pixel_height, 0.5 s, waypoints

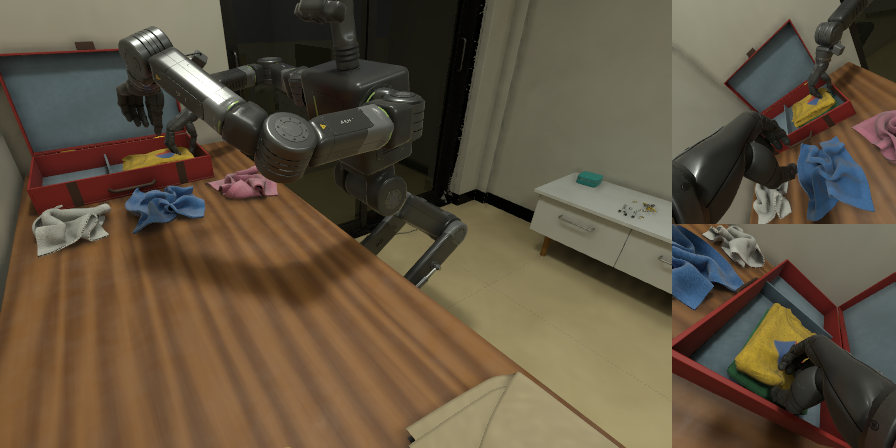R -513 412 1195, -3 100 -2, -84 -3 -54, 27, tips 15 25 124, 21 67 125, 4 68 125, -13 68 122, -28 68 110. L -421 229 845, -16 97 19, 62 24 -74, 30, tips 15 -24 124, 21 -69 125, 4 -69 125, -12 -70 122, -28 -72 109. Base. Camera 471, 0 51 86, 100 0 0

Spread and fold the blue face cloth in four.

R183148066500500499501t500500500i500501500m500500500r500500500l500503500 L153124242500500500501t500501500i500500500m500500500r500500500l499501501 B500500500
